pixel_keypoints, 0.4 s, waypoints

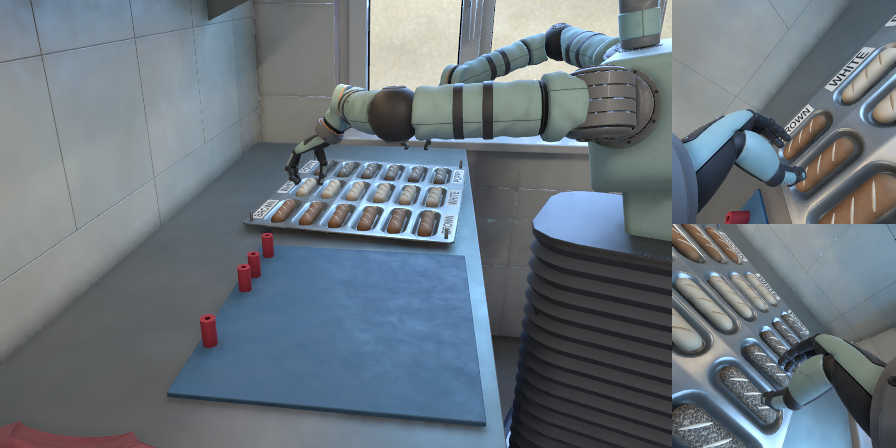R 219 -214 1573, 1 92 38, -97 -8 21, 41, tips 13 12 105, 18 66 106, 3 66 105. L -61 -101 1307, 1 92 39, 97 8 -23, 40, tips 12 -13 105, 18 -66 106, 3 -66 105. Base. Camera 1270, -1 -92 -39

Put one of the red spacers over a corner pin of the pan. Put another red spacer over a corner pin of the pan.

R579316498589383497564381499t500500500i500500500m500500500 L469357498485436497457433499t500500500i500500500m500500500 B510573570
